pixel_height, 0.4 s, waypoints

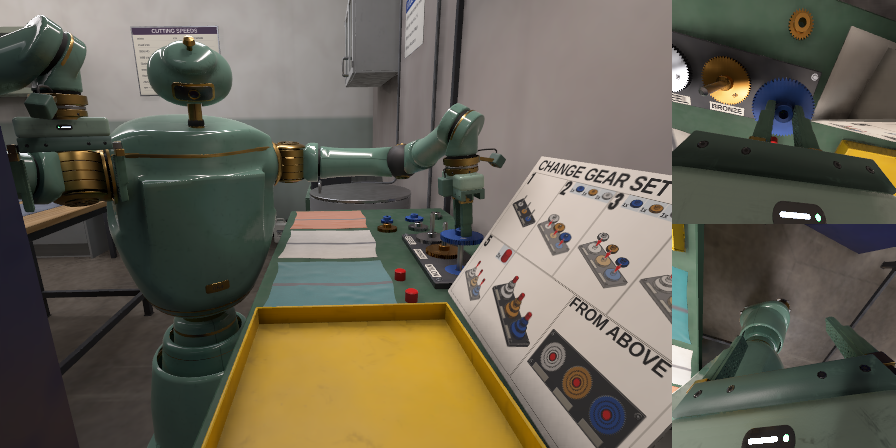R -401 102 556, 0 100 0, -81 0 -58, 110. L 265 213 739, 10 99 1, 4 1 -100, 25. Base. Camera 322, 0 26 97, 100 1 0

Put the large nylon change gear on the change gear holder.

R078197220 L462231102500500500489 B500500500
